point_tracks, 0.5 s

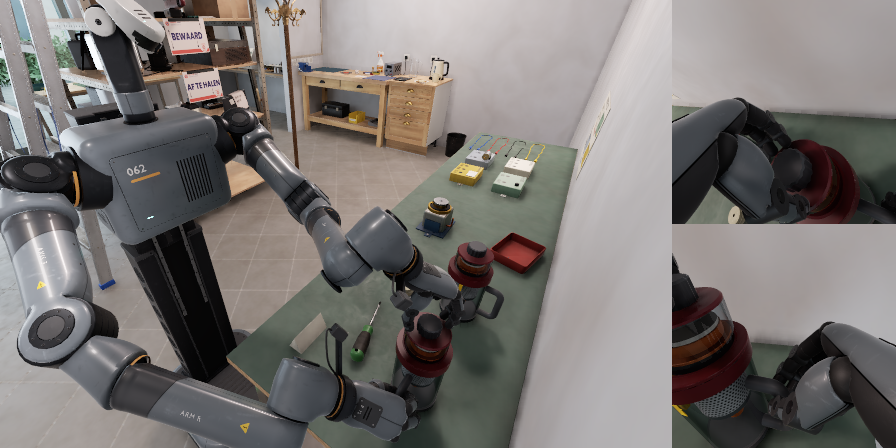R 116 317 564, 42 30 85, 79 34 -51, 9, tips 17 33 123, 25 59 124, 6 60 124, -14 43 56. L 169 176 555, 0 83 55, -98 12 -17, 56, tips 17 -10 123, 27 -83 125, 6 -83 124, -13 -40 67. Camera 686, 0 -83 -56
0: (378.4, 409.1, 0.461)
1: (391.0, 389.9, 0.571)
2: (405.3, 399.8, 0.556)
3: (0.017, 0.033, 0.123)
4: (0.025, 0.059, 0.124)
5: (0.006, 0.060, 0.124)
6: (-0.014, 0.043, 0.056)
10: (440.4, 270.9, 0.488)
11: (408.3, 323.8, 0.548)
12: (447.4, 316.6, 0.561)
13: (0.017, -0.010, 0.123)
14: (0.027, -0.083, 0.125)
15: (0.006, -0.083, 0.124)
16: (-0.013, -0.040, 0.067)

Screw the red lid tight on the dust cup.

0: (378.4, 408.8, 0.461)
1: (393.3, 391.1, 0.569)
2: (403.0, 397.8, 0.559)
3: (0.021, 0.063, 0.110)
4: (0.024, 0.043, 0.118)
5: (0.006, 0.047, 0.119)
6: (-0.013, 0.043, 0.056)
10: (439.7, 270.2, 0.488)
11: (412.4, 329.0, 0.538)
12: (442.0, 309.9, 0.572)
14: (0.027, -0.084, 0.125)
15: (0.006, -0.084, 0.124)
